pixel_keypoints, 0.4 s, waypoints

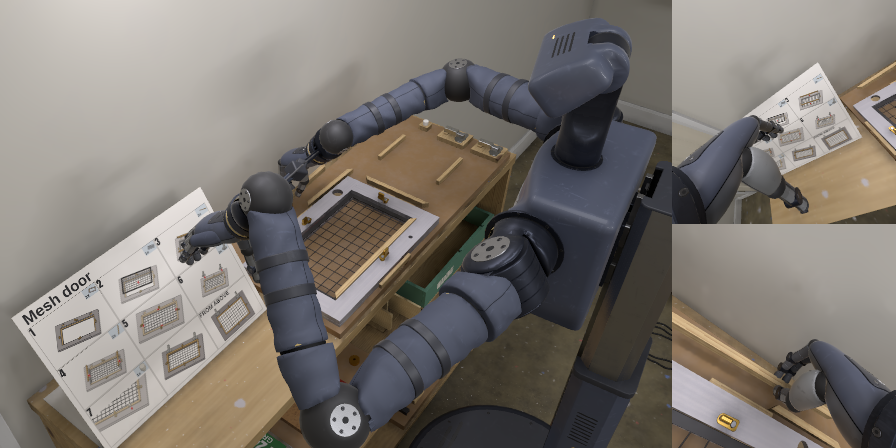R -100 -81 1611, -4 73 69, -81 -42 40, 7, tips 15 36 124, 24 57 125, 7 58 125, -10 41 57, -22 41 52. L -177 65 1110, 0 75 66, 85 34 -39, 96, tips 15 12 123, 21 -106 124, 4 -106 125, -13 -107 122, -28 -104 102. Base. Camera 1954, 0 -75 -66

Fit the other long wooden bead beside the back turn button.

R480402477485466477478462476t502517494i498492497m499492496r501500500l500501499 L384474500 B500500499
